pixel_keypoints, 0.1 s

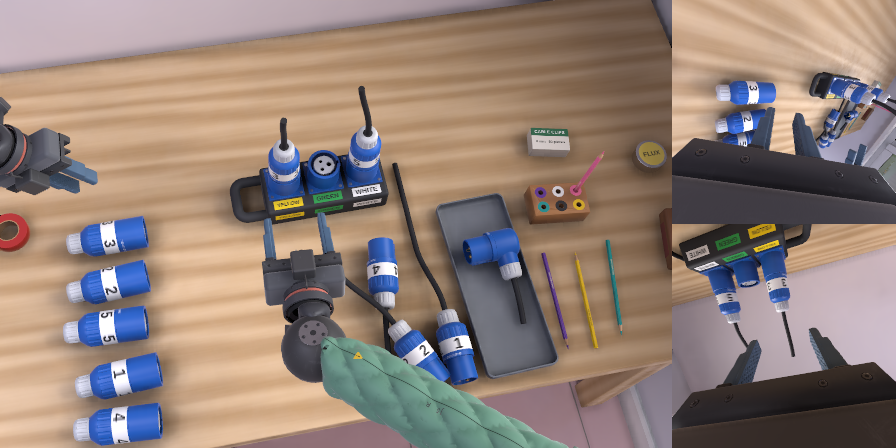R -60 3 1223, -15 -78 61, -99 11 -10, 68. L -389 -66 1265, 48 25 84, 86 -34 -39, 26. Camera 1346, 5 -40 -92

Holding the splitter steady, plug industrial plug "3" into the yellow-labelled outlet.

done
